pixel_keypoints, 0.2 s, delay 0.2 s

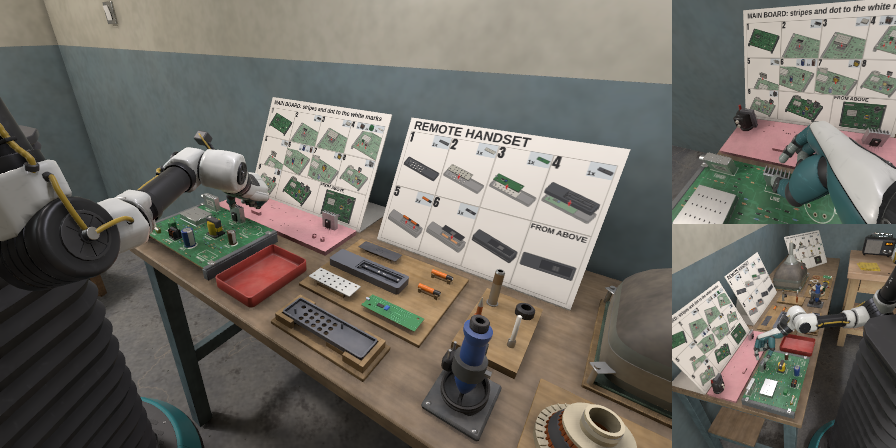R -241 -55 903, -47 49 74, 66 -36 66, 9, tips 15 30 124, 15 64 125, 7 45 64, -10 42 57, -22 41 53. Base. Camera 465, 0 -88 -48

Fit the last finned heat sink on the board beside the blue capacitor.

R451414487428465483440457489t500498501i500501500m500499506r500498507l500499506 B500500500
